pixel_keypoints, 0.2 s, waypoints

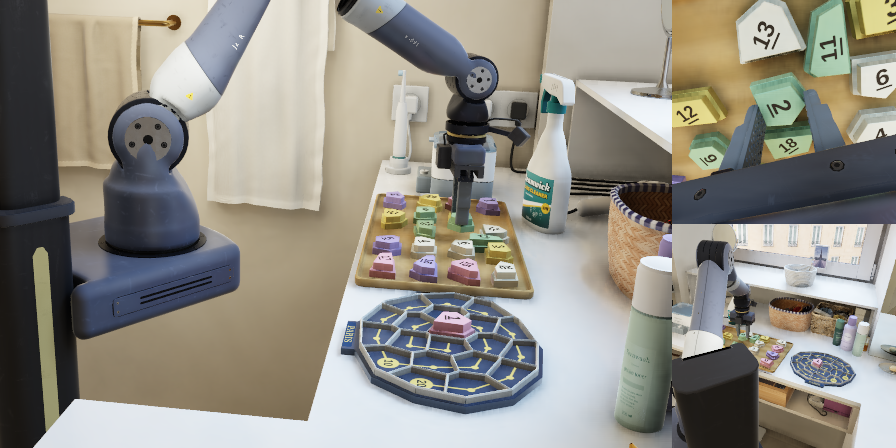R 205 -18 1323, -4 95 30, 0 30 -95, 37. Base. Camera 414, 4 -96 -29

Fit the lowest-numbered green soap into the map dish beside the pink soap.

R629361487620463485626476488 B500500500
